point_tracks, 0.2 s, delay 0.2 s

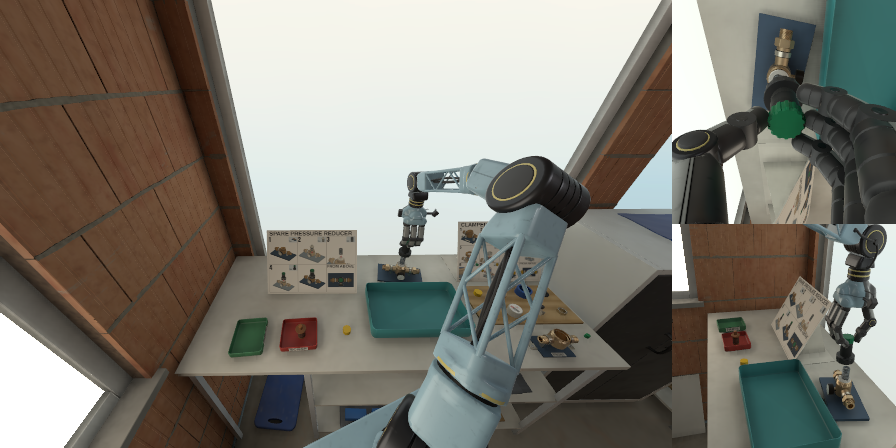R 328 70 1020, -1 84 54, -6 54 -84, 35, tips 0 -28 175, 30 21 177, 0 30 179, -30 21 177. Camera 858, 0 -84 -55
0: (412.1, 215.7, 0.955)
1: (405.8, 234.8, 1.043)
2: (408.3, 242.0, 0.997)
3: (0.000, -0.028, 0.175)
4: (0.030, 0.021, 0.177)
5: (0.000, 0.030, 0.179)
6: (-0.030, 0.021, 0.177)

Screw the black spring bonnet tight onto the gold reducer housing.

0: (410.3, 217.5, 0.968)
1: (404.6, 237.0, 1.051)
2: (406.5, 242.3, 1.017)
4: (0.030, 0.024, 0.177)
5: (0.000, 0.022, 0.177)
6: (-0.030, 0.023, 0.178)
